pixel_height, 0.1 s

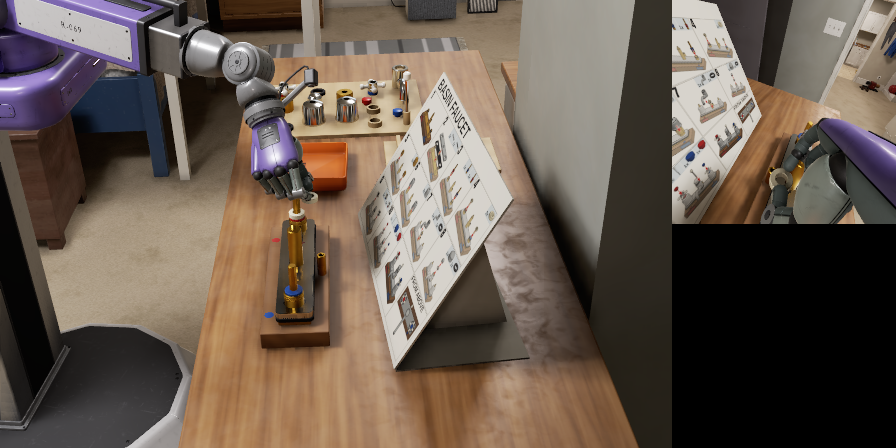R -69 690 1184, 39 92 -4, -2 -4 -100, 4, tips 18 29 104, 18 62 105, 7 33 74, -8 29 67, -17 31 59. Camera 824, -2 53 85, 100 4 0

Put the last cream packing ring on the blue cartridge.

R302214140499500499496t499502498i502494497m500500500r500500498l501500501
